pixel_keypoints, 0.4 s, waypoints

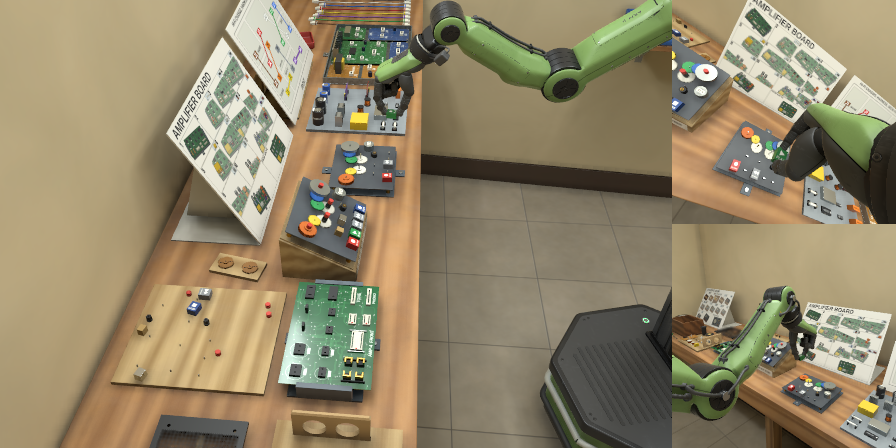R 122 -249 1410, 3 77 64, -98 -11 18, 8, tips 16 31 124, 16 63 125, 6 45 63, -10 43 56. Base. Camera 894, -2 -77 -64

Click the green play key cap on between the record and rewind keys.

R550314529553385529543385527t501510497i501491498m500500500r500500500 B500500500
